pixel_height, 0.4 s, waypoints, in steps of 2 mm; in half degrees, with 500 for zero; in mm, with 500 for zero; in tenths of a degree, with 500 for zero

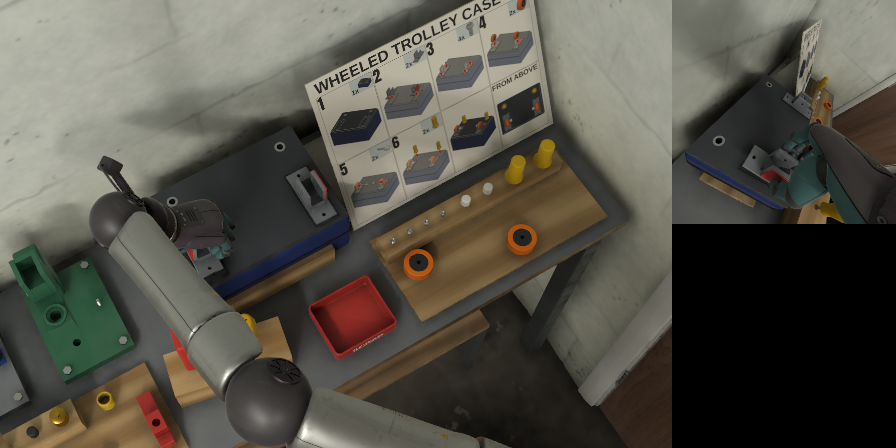R -230 1401 622, -10 100 -1, 86 9 50, 31, tips 15 24 124, 21 69 126, 4 69 125, -12 63 122, -28 65 109. Base. Camera 2330, -1 91 42, 100 1 0

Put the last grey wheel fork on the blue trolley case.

R196240462500499501485t502519495i500487497m500493498r500500500
